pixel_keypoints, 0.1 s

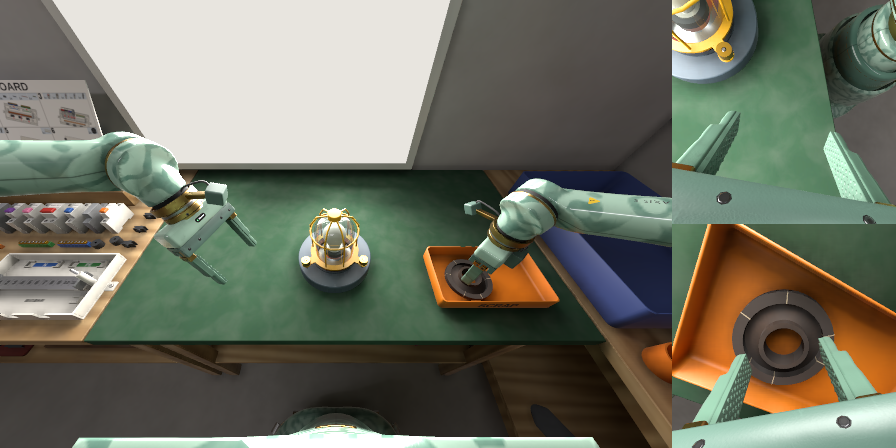R 332 108 531, 1 66 76, 76 -49 42, 64. L -195 67 433, 40 72 57, -37 70 -61, 80. Base. Head 0 49. Camera 525, 0 -66 -75

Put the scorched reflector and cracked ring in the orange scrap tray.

R681503412637574419659536436 L351481500 B500500500
